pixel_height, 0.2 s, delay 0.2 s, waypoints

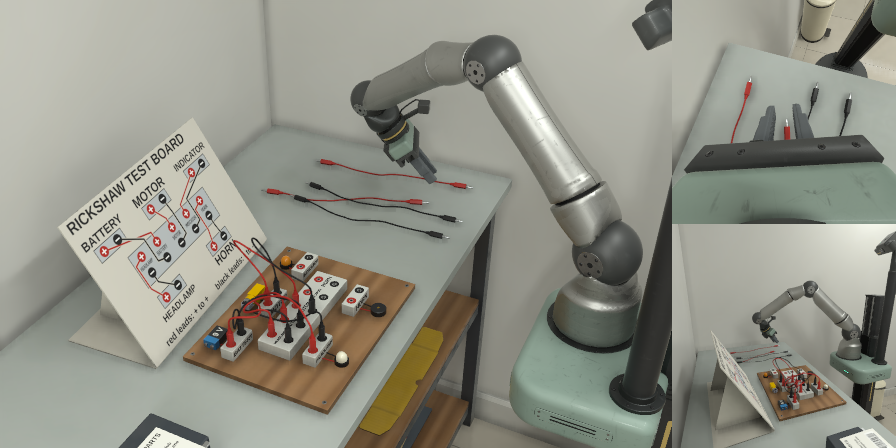R 190 967 1610, 61 79 -6, -10 0 -100, 24. Camera 1048, -1 56 83, 100 2 0

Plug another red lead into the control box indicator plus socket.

R449163070496518475500
